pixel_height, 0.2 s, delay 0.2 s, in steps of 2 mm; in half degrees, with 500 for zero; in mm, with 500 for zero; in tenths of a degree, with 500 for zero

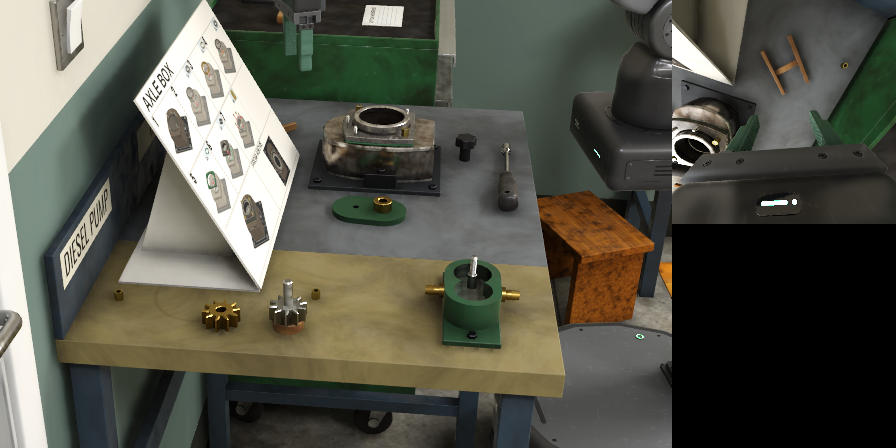R -54 623 1724, 1 100 -1, -33 1 94, 73. Base. Camera 1608, 1 48 88, 100 -2 0

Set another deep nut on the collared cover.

R263049483500434501500 B500500500
